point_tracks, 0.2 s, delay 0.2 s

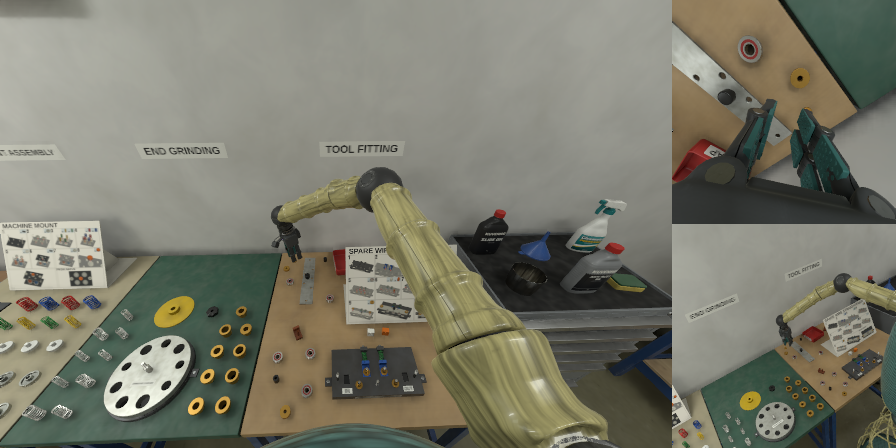R -195 144 1056, 11 77 63, -53 -49 69, 31. Base. Head -17 36. Camera 1698, 0 -81 -58
0: (287.5, 234.9, 0.980)
1: (295.9, 256.7, 1.038)
2: (291.5, 250.4, 1.073)
base: (0.000, 0.000, 0.000)
head: (-0.299, 0.621)

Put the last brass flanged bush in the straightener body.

0: (281.0, 235.5, 1.008)
1: (295.4, 253.0, 1.076)
2: (291.2, 247.1, 1.110)
head: (-0.296, 0.621)
